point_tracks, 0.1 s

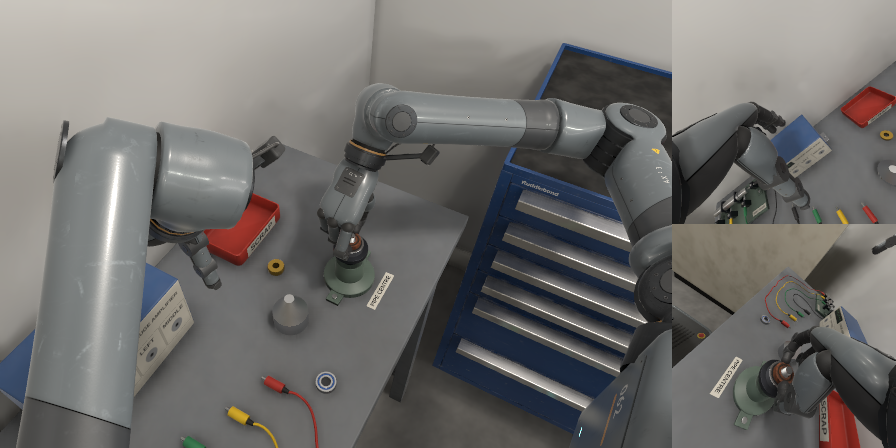R 22 29 869, -2 64 76, -54 63 -55, 12, tips 15 27 108, 26 68 109, 6 44 66, -13 40 58. L -186 35 598, -1 64 77, 85 42 -33, 96, tips 17 13 122, 29 -106 123, 6 -107 125, -18 -107 121. Base. Camera 1633, 1 -64 -77
0: (351.7, 190.2, 0.778)
1: (353.5, 234.4, 0.878)
2: (343.0, 247.4, 0.860)
3: (0.015, 0.027, 0.108)
4: (0.026, 0.068, 0.109)
5: (0.006, 0.044, 0.066)
6: (-0.013, 0.040, 0.058)
10: (141.5, 178.7, 0.506)
11: (209.3, 277.0, 0.578)
12: (132.7, 232.0, 0.617)
13: (0.017, 0.013, 0.122)
14: (0.029, -0.106, 0.123)
15: (0.006, -0.107, 0.125)
16: (-0.018, -0.107, 0.121)
base: (0.000, 0.000, 0.000)

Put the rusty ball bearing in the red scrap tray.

0: (352.4, 188.2, 0.777)
1: (353.2, 236.6, 0.872)
2: (343.4, 242.0, 0.865)
3: (0.021, 0.052, 0.095)
4: (0.024, 0.042, 0.093)
5: (0.006, 0.044, 0.065)
10: (141.5, 178.6, 0.505)
11: (209.3, 277.0, 0.578)
12: (132.7, 231.9, 0.617)
